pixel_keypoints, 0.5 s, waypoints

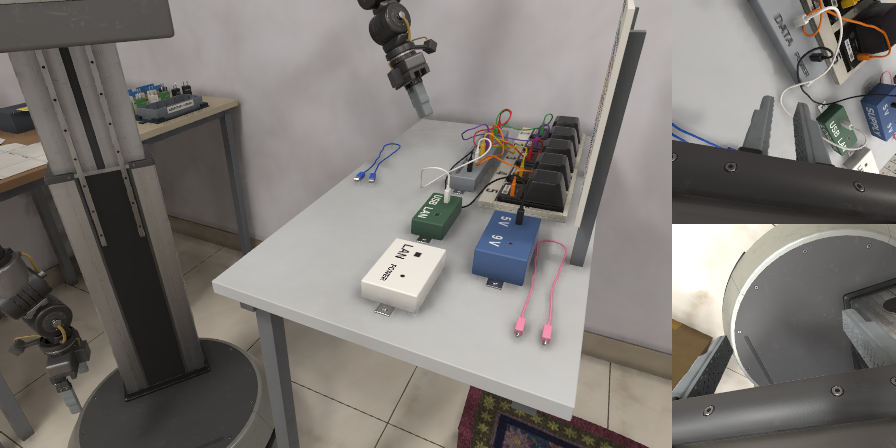R -578 367 1009, 4 88 48, -34 -44 83, 110. L 206 -262 1041, 41 90 15, 19 7 -98, 21. Base. Camera 1239, -4 -87 -48

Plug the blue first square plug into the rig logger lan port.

R227681500240774499248711500 L554279518568353516556359507 B500500500
